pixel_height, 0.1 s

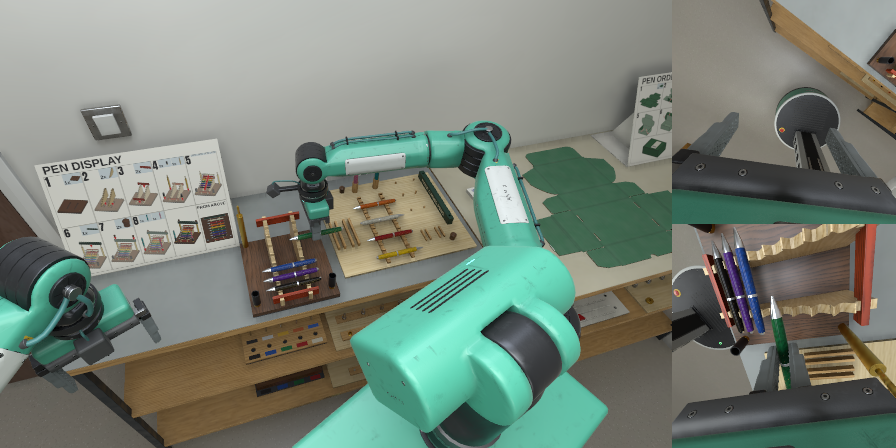R -24 784 661, 4 99 -11, -29 12 95, 13. L -303 584 245, 0 100 0, 78 0 63, 110. Camera 915, 3 75 66, 100 -4 0

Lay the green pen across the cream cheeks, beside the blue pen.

R296239131497500500496 L112357331
